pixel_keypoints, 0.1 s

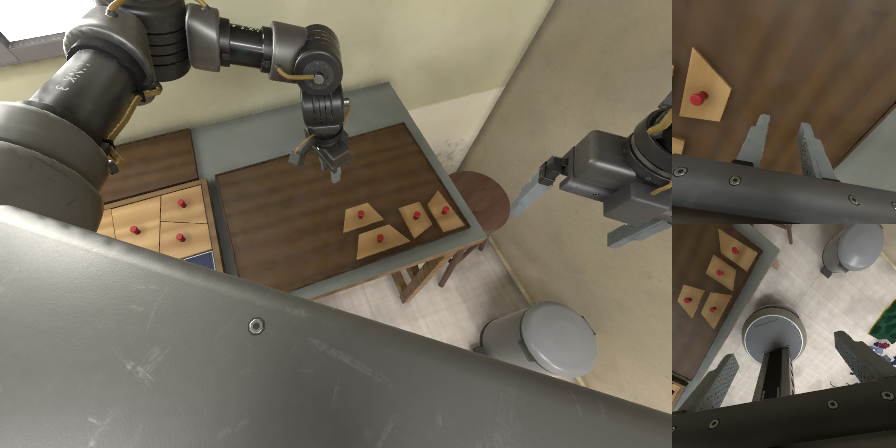R 295 -3 385, 0 46 89, 93 33 -17, 110. L -13 -126 729, 5 43 90, -57 -73 38, 33. Base. Camera 668, 0 -46 -89

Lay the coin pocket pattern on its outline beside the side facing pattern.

R817405500 L514382485510419489523442489 B500500500
